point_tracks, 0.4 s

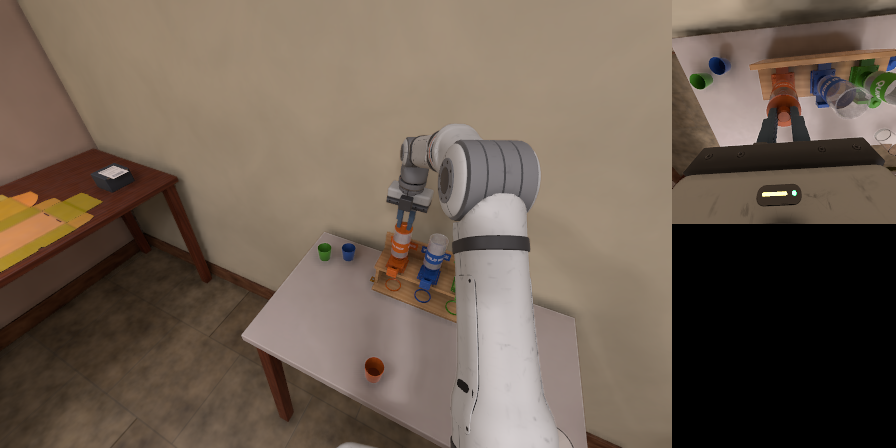R 197 0 874, 0 77 64, 89 29 -35, 18. Base. Camera 856, 0 -76 -65
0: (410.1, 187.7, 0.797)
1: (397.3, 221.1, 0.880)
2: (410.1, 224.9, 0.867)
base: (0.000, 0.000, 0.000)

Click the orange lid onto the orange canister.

0: (408.9, 194.4, 0.810)
1: (399.3, 227.5, 0.891)
2: (406.0, 229.6, 0.883)
